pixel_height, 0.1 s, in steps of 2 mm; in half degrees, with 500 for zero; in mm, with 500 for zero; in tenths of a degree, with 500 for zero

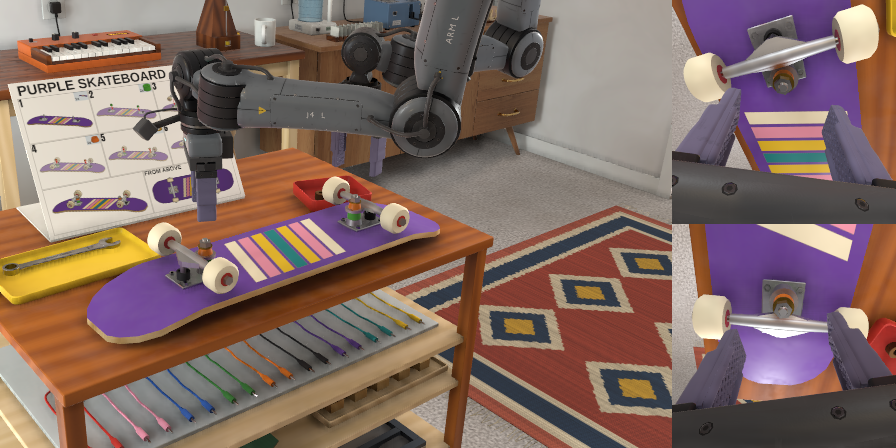R 61 506 1423, 0 100 0, -84 0 55, 70. L -187 506 1205, 0 100 0, -26 0 97, 70. Base. Camera 1411, 2 40 91, 100 -4 0

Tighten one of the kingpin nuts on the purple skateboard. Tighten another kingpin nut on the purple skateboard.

R356155460500459500500 L203194460500458500500 B500500500
